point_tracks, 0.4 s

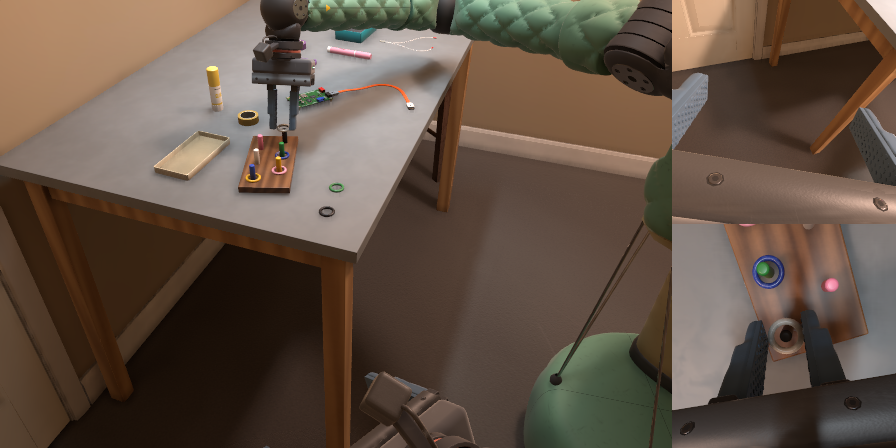R -102 -194 1111, -4 95 31, -99 -8 11, 27. L -6 175 508, -58 -4 82, 76 -38 52, 110. Camera 591, 0 -79 -62
0: (282.9, 57.4, 1.074)
1: (294.0, 122.9, 1.109)
2: (270.0, 121.4, 1.114)
10: (423.4, 475.3, 0.410)
11: (381.1, 382.7, 0.542)
12: (266.9, 465.8, 0.474)

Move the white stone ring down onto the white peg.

0: (261.1, 59.9, 1.021)
1: (273.4, 128.4, 1.055)
2: (250.6, 127.6, 1.058)
10: (422.5, 475.8, 0.411)
11: (380.4, 383.1, 0.542)
12: (266.1, 466.1, 0.475)
